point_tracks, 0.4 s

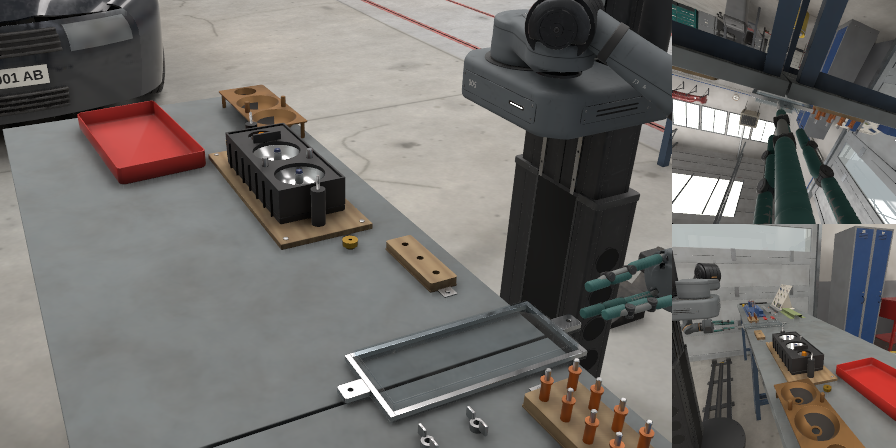R 389 117 1107, -91 19 -37, 21 98 1, 39. Base. Camera 667, 0 -88 -48
0: (658.5, 284.1, 1.151)
1: (593.8, 282.9, 1.106)
2: (601.9, 321.7, 1.107)
base: (0.000, 0.000, 0.000)

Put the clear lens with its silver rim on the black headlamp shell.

0: (656.6, 290.8, 1.157)
1: (591.9, 291.3, 1.112)
2: (600.5, 329.6, 1.113)
